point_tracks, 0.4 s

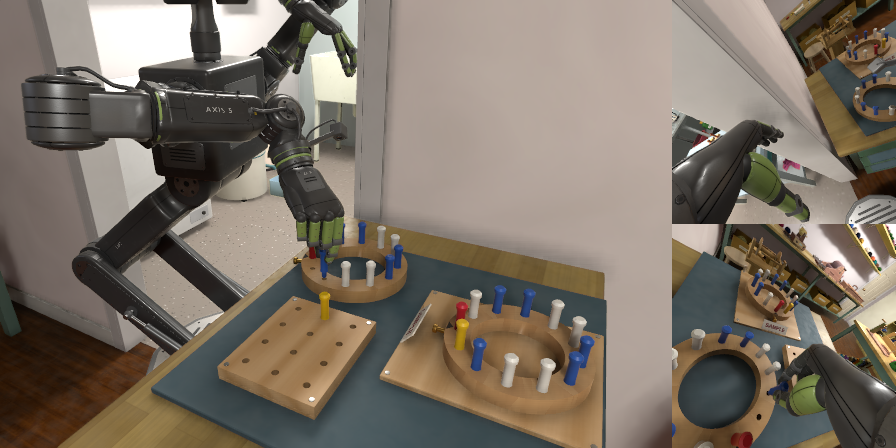R -20 46 750, 1 92 40, 54 34 -77, 0, tips 15 37 125, 16 59 125, 6 45 62, -10 42 56, -22 41 51. L -29 -331 1007, 0 90 43, -96 -12 24, 96, tips 15 12 123, 21 -106 124, 4 -106 125, -13 -107 122, -28 -104 102. Camera 441, 0 -90 -43
0: (321.4, 180.2, 0.701)
1: (319.5, 249.3, 0.757)
2: (326.0, 254.1, 0.742)
3: (0.015, 0.037, 0.125)
4: (0.016, 0.059, 0.125)
5: (0.006, 0.045, 0.062)
6: (-0.010, 0.042, 0.056)
7: (-0.022, 0.041, 0.051)
10: (321.2, 7.1, 0.955)
11: (296.1, 67.6, 1.021)
12: (347.9, 69.7, 0.993)
13: (0.015, 0.012, 0.123)
14: (0.021, -0.106, 0.124)
15: (0.004, -0.106, 0.125)
16: (-0.013, -0.107, 0.122)
17: (-0.028, -0.104, 0.102)

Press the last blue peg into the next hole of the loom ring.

0: (321.5, 184.6, 0.705)
1: (319.6, 253.0, 0.761)
2: (326.0, 257.9, 0.746)
3: (0.017, 0.046, 0.122)
4: (0.018, 0.050, 0.123)
6: (-0.010, 0.043, 0.056)
7: (-0.022, 0.042, 0.051)
10: (321.2, 7.1, 0.956)
11: (296.1, 67.6, 1.021)
12: (347.9, 69.7, 0.993)
